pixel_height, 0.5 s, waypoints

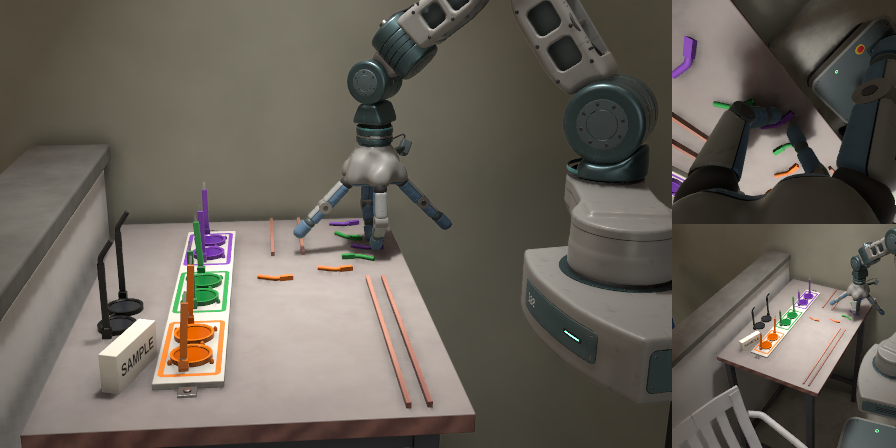R 62 470 1391, 0 100 0, 17 0 -99, 18, tips 0 -18 158, 124 0 138, 0 19 158, -124 0 138. Base. Camera 494, 0 31 95, 100 0 0

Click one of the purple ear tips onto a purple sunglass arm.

R373239016500500500491t500505500i500500500m500495500r500500500
